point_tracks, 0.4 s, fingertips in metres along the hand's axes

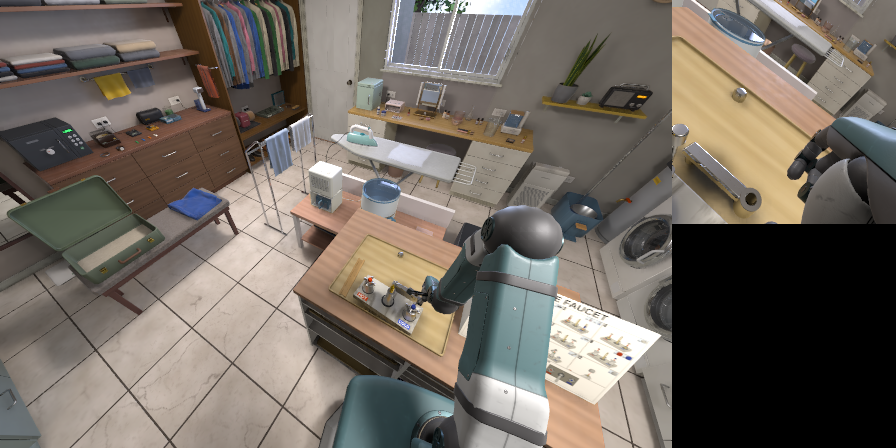R 334 274 882, -12 63 77, 51 -63 59, 28, tips 16 17 108, 16 75 107, 6 44 74. Base. Camera 941, 0 -70 -71
0: (434.0, 279.4, 0.790)
1: (418.2, 297.6, 0.868)
2: (421.6, 287.8, 0.896)
3 thumb: (0.016, 0.017, 0.108)
4 index: (0.016, 0.075, 0.107)
5 middle: (0.006, 0.044, 0.074)
base: (0.000, 0.000, 0.000)

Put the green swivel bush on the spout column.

0: (450.5, 290.1, 0.809)
1: (429.8, 302.6, 0.897)
2: (435.7, 294.9, 0.919)
3 thumb: (0.016, 0.018, 0.107)
4 index: (0.016, 0.076, 0.108)
